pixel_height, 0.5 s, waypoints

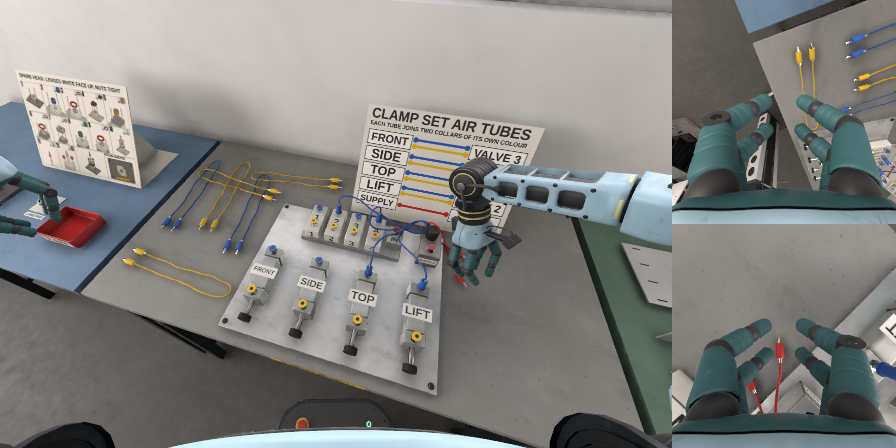R 313 528 277, 23 87 -44, -88 -1 -48, 25, tips 19 -20 131, 19 20 131, -19 21 131, -19 -21 131. L -552 375 304, 12 99 -8, 55 0 83, 25, tips 19 20 131, 19 -20 131, -19 -20 131, -19 20 131. Base. Head -1 52. Camera 609, 0 79 62, 100 0 0

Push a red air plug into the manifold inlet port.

R469265072478482510491t500505498i500492497m500492497r500508497 L037218234t500500500i500500501m500500501r500500501 B500500500
